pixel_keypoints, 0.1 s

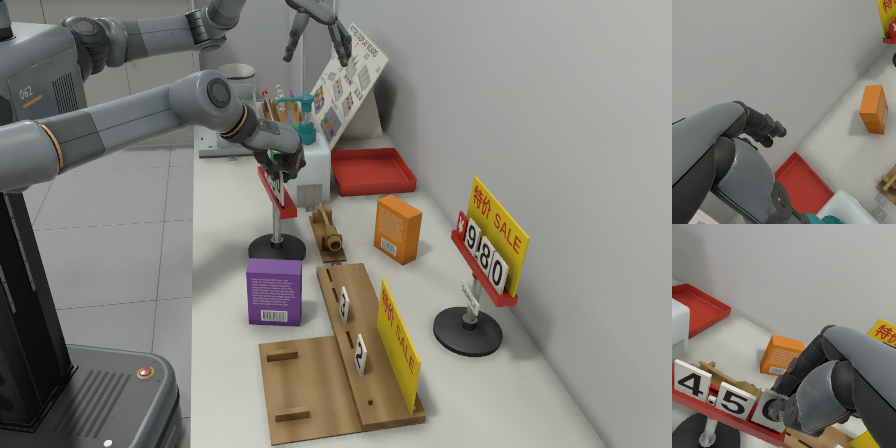R -100 -93 1016, 0 66 75, 96 -22 19, 0, tips 16 38 123, 24 52 125, 6 53 124, -13 42 57. L -41 -348 1185, -4 85 53, -100 -6 2, 96, tips 17 13 122, 29 -106 123, 6 -107 125, -18 -107 121. Camera 1483, 4 -85 -53

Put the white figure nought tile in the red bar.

R437345501438425502449421502t502520492i499488496m500493496r500499500 L481160500
